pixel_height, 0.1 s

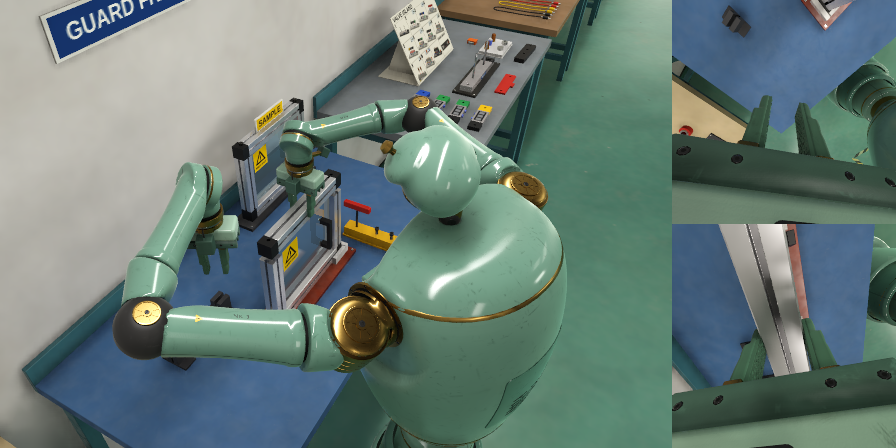R -93 904 1098, 0 100 0, 88 0 -48, 40. L -250 811 800, 0 100 1, 100 0 1, 28. Base. Camera 1201, 0 66 75, 100 1 0

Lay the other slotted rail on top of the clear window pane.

R301209293500501500490 L215266390 B500500500
